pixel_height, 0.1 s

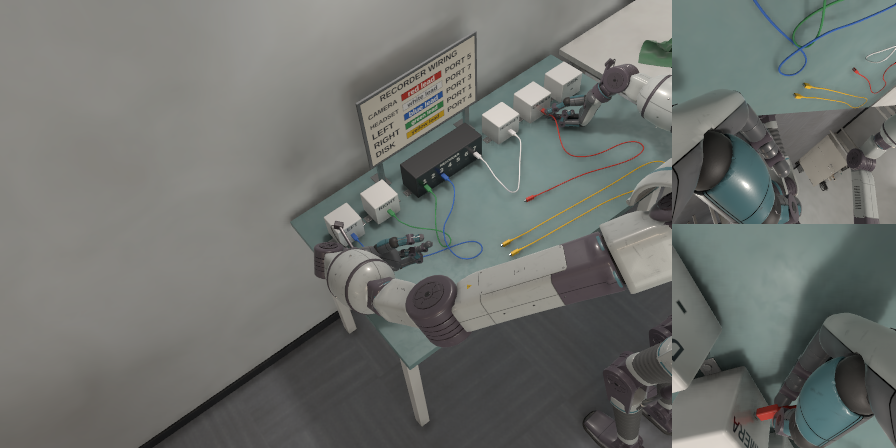R 434 1518 1510, -93 23 28, 18 96 -21, 0, tips 19 47 152, 24 69 156, 9 55 79. L -29 1344 929, 91 -41 3, -41 -91 -6, 11, tips 21 -36 153, 23 -80 155, 9 -54 93. Base. Camera 1560, -15 79 60, 98 19 0

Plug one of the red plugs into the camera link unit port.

R548111044500501501500t504514495i503481493m500500500 L421242215500500500499t500499500m500500500 B500500500
